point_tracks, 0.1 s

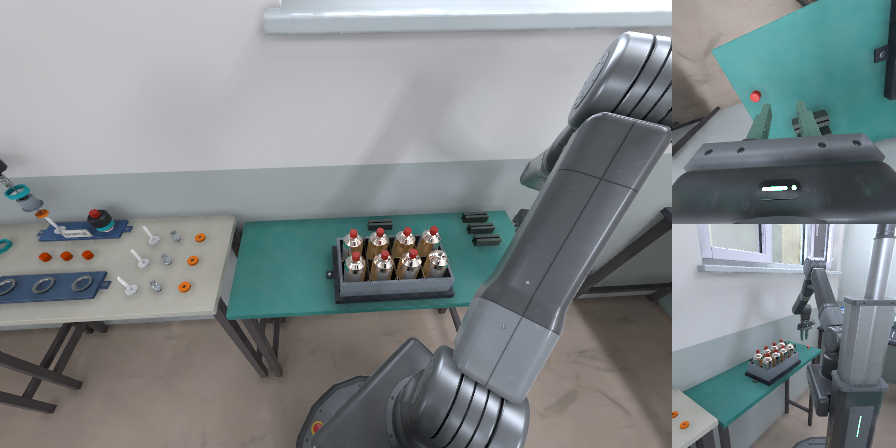R 519 63 804, -1 66 75, -98 -15 13, 36. Base. Camera 745, 0 -66 -75
0: (545.3, 216.6, 0.713)
1: (532.1, 247.3, 0.800)
2: (510.8, 244.0, 0.807)
base: (0.000, 0.000, 0.000)

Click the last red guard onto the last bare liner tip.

0: (555.5, 224.4, 0.731)
1: (541.8, 253.5, 0.818)
2: (520.8, 250.3, 0.825)
